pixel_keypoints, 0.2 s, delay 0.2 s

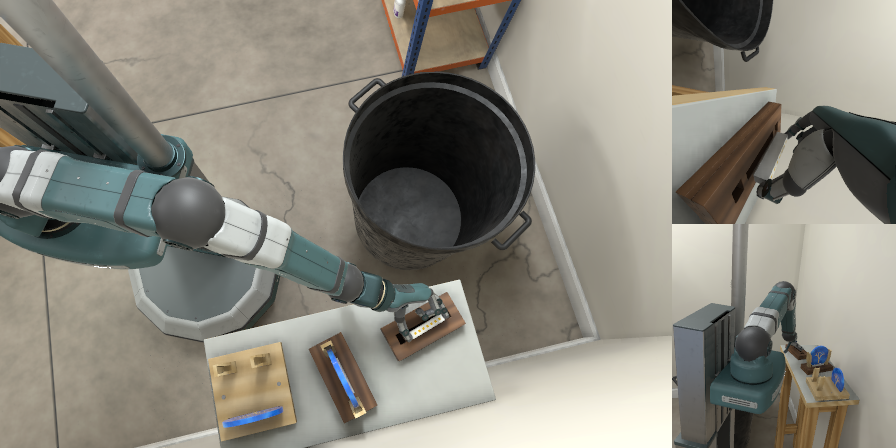R 194 215 1037, 42 80 43, 86 -50 11, 52, tips 15 1 124, 15 93 126, 6 44 71. Base. Camera 1994, -1 -26 -97

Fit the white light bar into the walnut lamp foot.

R568587502576658505599638503t501502500i500498500m500500500 B500500500
